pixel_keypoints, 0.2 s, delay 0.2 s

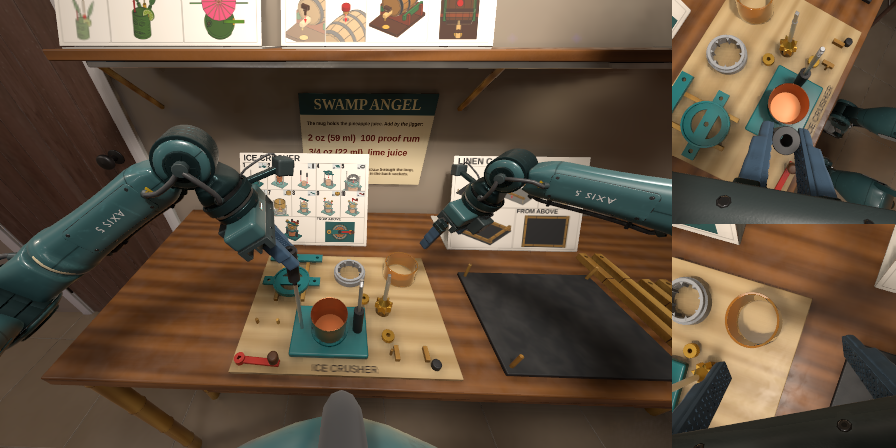R 256 28 570, -18 56 81, 88 -28 38, 105. L -79 55 409, 45 64 62, 23 59 -77, 21. Base. Camera 552, 0 -80 -61

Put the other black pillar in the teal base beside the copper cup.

R638469500 L407490530454563545453550506 B500500500
